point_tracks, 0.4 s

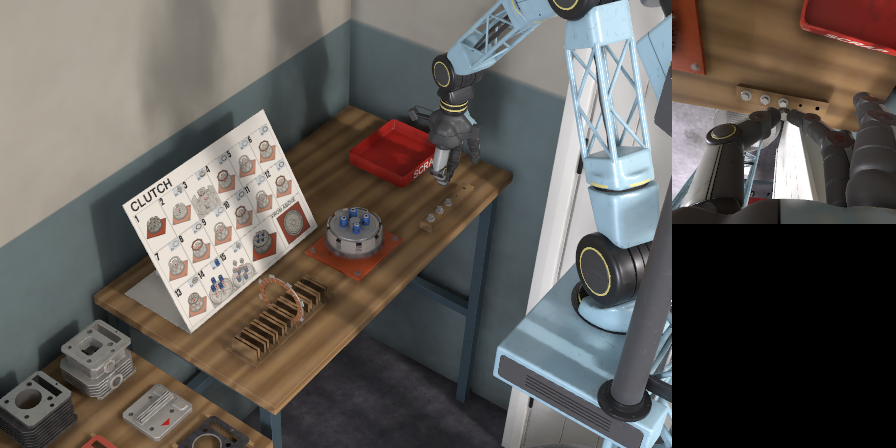R 253 -115 2280, -1 76 64, 48 -56 67, 7, tips 0 -16 175, 30 98 175, 0 14 177, -30 94 176. Base. Camera 1486, 1 -76 -65
0: (450.1, 129.3, 2.202)
1: (443.2, 175.7, 2.271)
2: (448.0, 169.5, 2.289)
3: (0.000, -0.016, 0.175)
4: (0.030, 0.098, 0.175)
5: (0.000, 0.014, 0.177)
6: (-0.030, 0.094, 0.176)
base: (0.000, 0.000, 0.000)

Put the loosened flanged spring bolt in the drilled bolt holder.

0: (459.0, 135.4, 2.234)
1: (450.2, 178.4, 2.309)
2: (458.3, 177.1, 2.314)
3: (0.000, -0.008, 0.172)
4: (0.030, 0.098, 0.176)
5: (0.000, 0.001, 0.173)
